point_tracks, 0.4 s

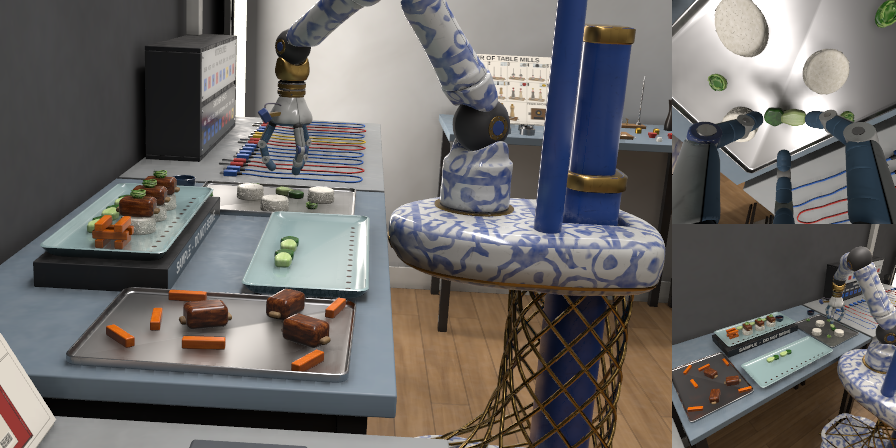R -101 -126 1930, -4 97 25, -44 -24 87, 55, tips 0 -35 147, 31 18 146, -31 18 147. Base. Camera 450, 5 -97 -26
0: (290.0, 108.5, 1.900)
1: (295.1, 167.6, 1.898)
2: (281.5, 161.0, 1.963)
3: (0.000, -0.035, 0.147)
4: (0.031, 0.018, 0.146)
5: (-0.031, 0.018, 0.147)
base: (0.000, 0.000, 0.000)

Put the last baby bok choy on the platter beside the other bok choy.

0: (290.0, 115.9, 1.906)
1: (295.1, 174.8, 1.903)
2: (281.2, 168.3, 1.968)
4: (0.031, 0.017, 0.146)
5: (-0.030, 0.018, 0.147)
